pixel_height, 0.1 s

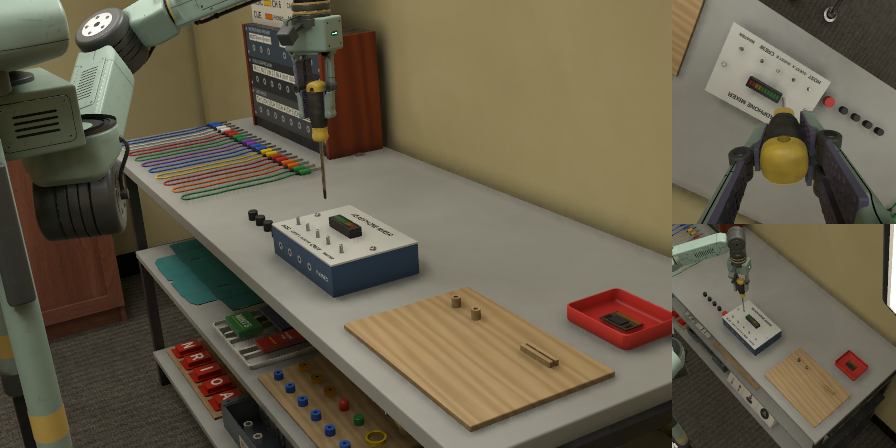R -54 305 1428, -1 100 -5, -84 2 55, 30. Base. Camera 576, -3 34 94, 100 8 0

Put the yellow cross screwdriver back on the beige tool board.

R329116262494487500489 B500500500
